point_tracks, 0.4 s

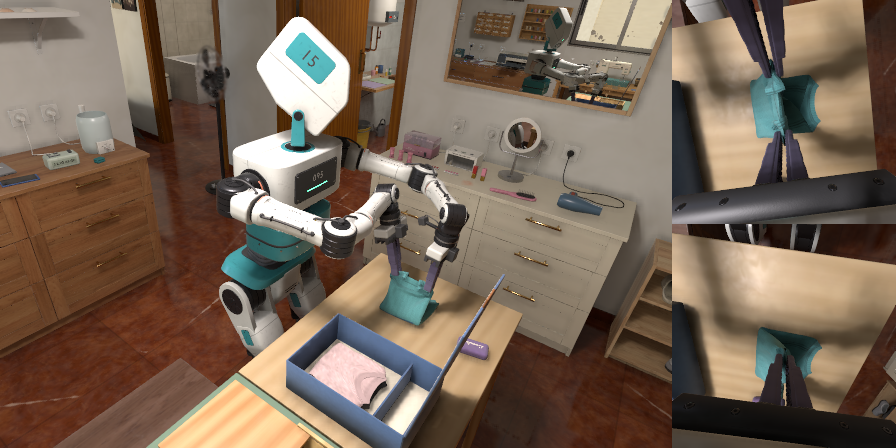R 195 150 1370, 16 94 32, 59 -35 73, 7. L 289 192 1315, -14 84 52, 59 -35 73, 7. Base. Camera 924, 6 -86 -50
0: (391.0, 235.0, 1.332)
1: (393.3, 271.4, 1.361)
2: (397.5, 267.8, 1.380)
10: (439.0, 253.7, 1.253)
11: (430.3, 283.0, 1.325)
12: (426.6, 287.0, 1.305)
base: (0.000, 0.000, 0.000)

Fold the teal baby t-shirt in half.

0: (394.1, 237.2, 1.358)
1: (396.6, 272.5, 1.388)
2: (400.5, 269.0, 1.407)
10: (441.5, 255.7, 1.279)
11: (432.8, 284.1, 1.351)
12: (429.3, 287.9, 1.332)
